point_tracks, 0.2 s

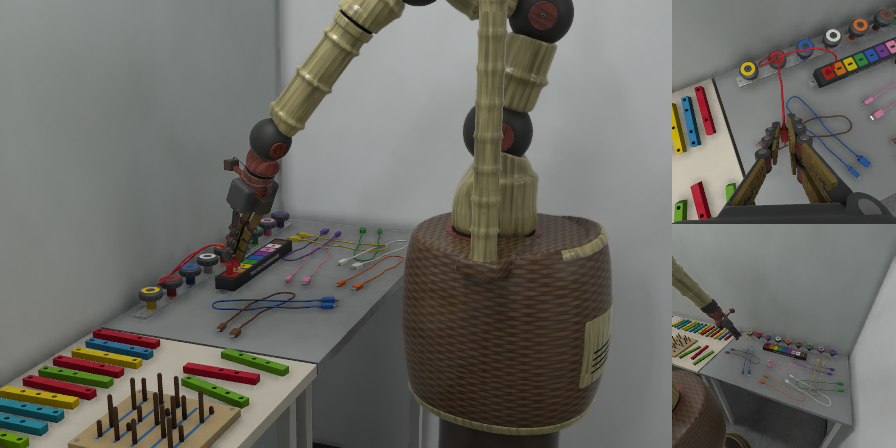R -215 56 1902, -32 79 52, 67 -20 72, 11. Base. Camera 734, 0 -96 -28
0: (247.5, 203.7, 1.840)
1: (226.5, 251.4, 1.891)
2: (237.4, 248.1, 1.913)
base: (0.000, 0.000, 0.000)

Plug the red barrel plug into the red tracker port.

0: (246.1, 204.8, 1.839)
1: (222.8, 248.0, 1.899)
2: (229.9, 245.9, 1.914)
